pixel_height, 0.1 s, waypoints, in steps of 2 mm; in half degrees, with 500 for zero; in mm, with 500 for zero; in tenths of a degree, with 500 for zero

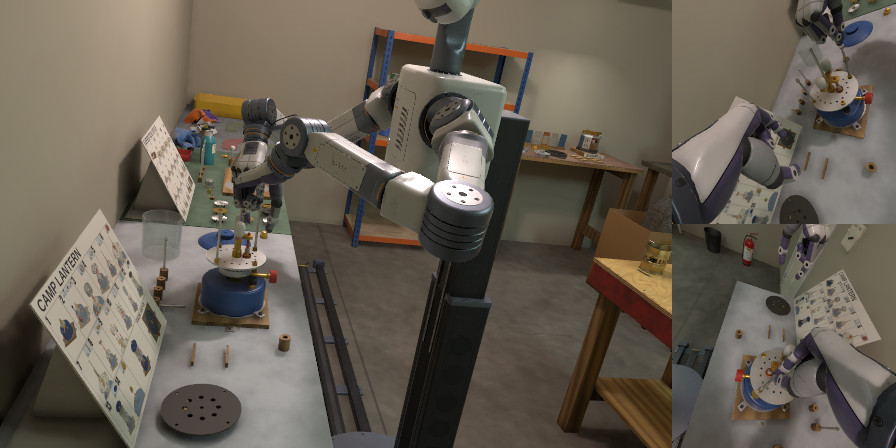R -121 442 1362, 21 98 -4, -20 0 -98, 0, tips 13 39 125, 17 49 125, 7 43 68, -10 41 61, -21 40 55. L -97 406 1107, 0 100 0, 80 0 -60, 28, tips 15 -17 124, 15 -76 126, 6 -43 74, -10 -40 66, -21 -40 59. Base. Camera 1538, 5 33 94, 99 -15 0

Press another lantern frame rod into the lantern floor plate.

R259198548499500500500t502505499i499502500m500500505r500500505l500499504 L257219566500500500499t500500500i500500500m500500499r500500500l499500500 B500500500
